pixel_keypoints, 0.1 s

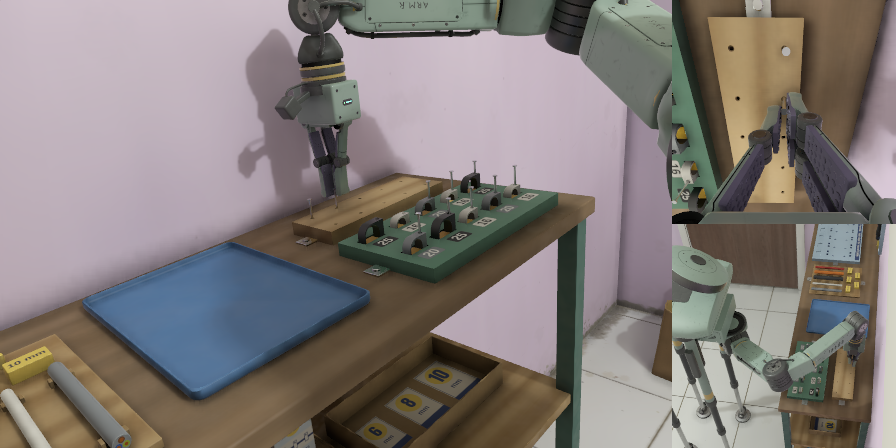R 2 -61 805, 13 93 33, -69 -16 71, 5. Base. Camera 268, -13 -93 -33

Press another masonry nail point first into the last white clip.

R489303494504425496495424492 B500500500
